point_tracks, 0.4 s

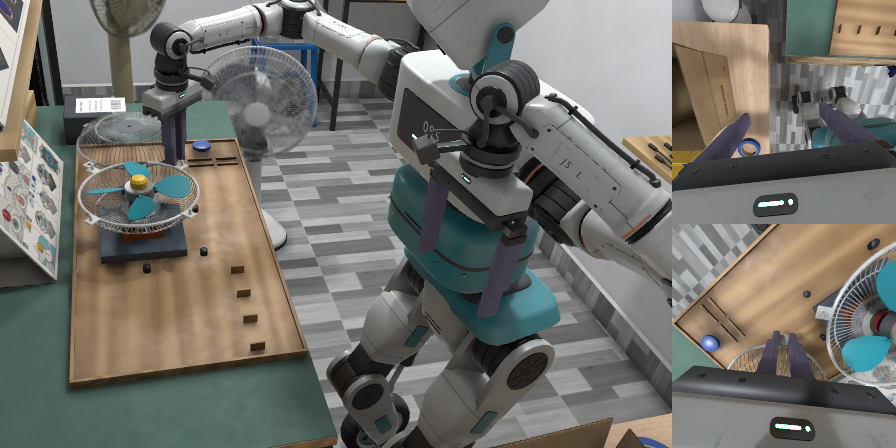R -346 -144 1471, -10 81 58, -48 47 -74, 18. L 159 65 903, -10 81 58, -45 -56 70, 128. Base. Camera 865, 10 -81 -58
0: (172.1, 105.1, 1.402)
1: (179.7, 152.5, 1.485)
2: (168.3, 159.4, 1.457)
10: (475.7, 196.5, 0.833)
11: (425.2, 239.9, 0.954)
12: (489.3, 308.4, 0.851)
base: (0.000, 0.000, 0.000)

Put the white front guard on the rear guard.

0: (172.0, 87.0, 1.363)
1: (177.0, 138.2, 1.440)
2: (170.8, 141.8, 1.425)
10: (475.6, 196.5, 0.833)
11: (425.1, 239.9, 0.955)
12: (489.2, 308.4, 0.851)
